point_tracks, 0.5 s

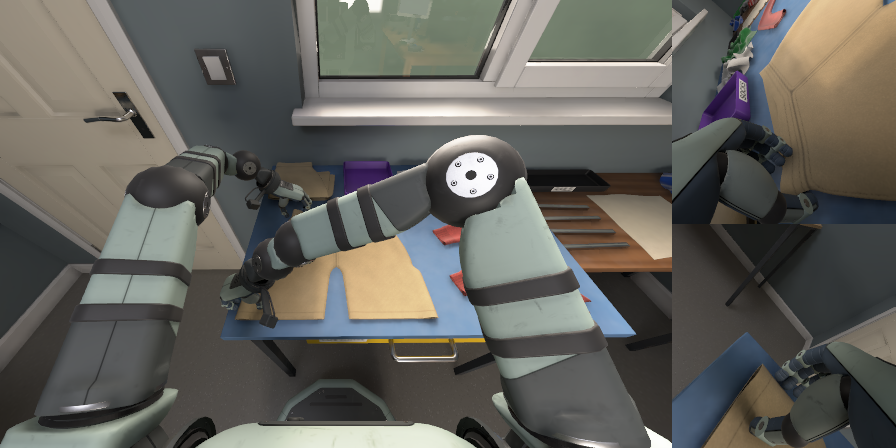R -198 181 498, 1 66 75, -100 -3 3, 42, tips 13 12 105, 18 66 105, 3 67 106, -10 67 102. L -121 -33 678, 0 66 75, -97 18 -17, 42, tips 13 -12 104, 18 -67 105, 3 -66 105, -10 -67 102. Base. Head 0 49. Camera 1329, 0 -66 -75
0: (226.0, 278.6, 0.408)
1: (259.8, 304.7, 0.497)
2: (232.4, 303.7, 0.499)
3: (0.013, 0.012, 0.105)
4: (0.018, 0.066, 0.105)
5: (0.003, 0.067, 0.106)
6: (-0.010, 0.067, 0.102)
10: (289.1, 180.3, 0.587)
11: (284.8, 213.9, 0.673)
12: (305.1, 210.3, 0.683)
13: (0.013, -0.012, 0.104)
14: (0.018, -0.067, 0.105)
15: (0.003, -0.066, 0.105)
16: (-0.010, -0.067, 0.102)
base: (0.000, 0.000, 0.000)
head: (0.001, 0.849)

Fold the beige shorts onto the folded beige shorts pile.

0: (227.0, 280.0, 0.412)
1: (260.4, 305.7, 0.501)
2: (233.2, 304.7, 0.503)
3: (0.013, 0.012, 0.104)
10: (289.5, 182.1, 0.592)
11: (285.1, 215.2, 0.677)
12: (305.4, 211.6, 0.687)
13: (0.012, -0.012, 0.105)
14: (0.018, -0.067, 0.106)
15: (0.003, -0.067, 0.106)
